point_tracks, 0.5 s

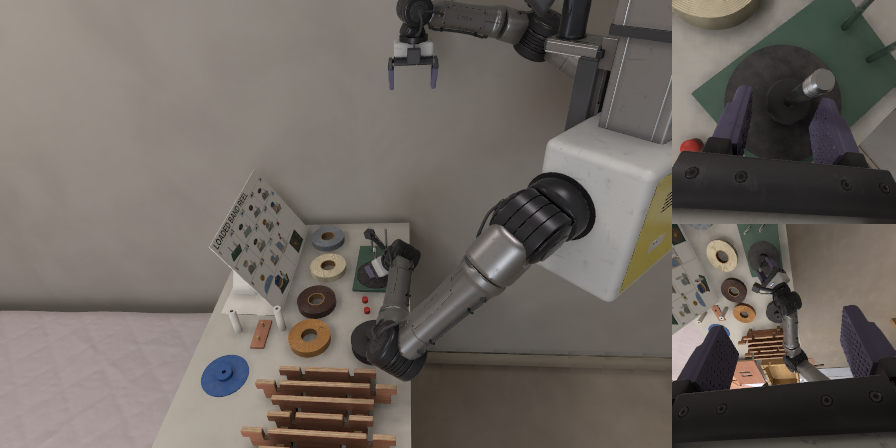R 197 -364 1160, 7 83 56, 99 0 -12, 94. L 129 131 1376, -30 26 92, 83 -40 39, 54. Base. Camera 987, -12 -80 -59
0: (412.8, 32.2, 1.093)
1: (389.1, 82.5, 1.167)
2: (434.0, 80.9, 1.153)
10: (393.8, 258.6, 1.266)
11: (386.7, 260.7, 1.390)
12: (367.5, 271.3, 1.362)
base: (0.000, 0.000, 0.000)

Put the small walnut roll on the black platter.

0: (412.9, 32.3, 1.093)
1: (389.2, 82.7, 1.167)
2: (434.1, 81.1, 1.153)
10: (379.6, 263.2, 1.225)
11: (367.4, 268.3, 1.345)
12: (349.8, 280.1, 1.305)
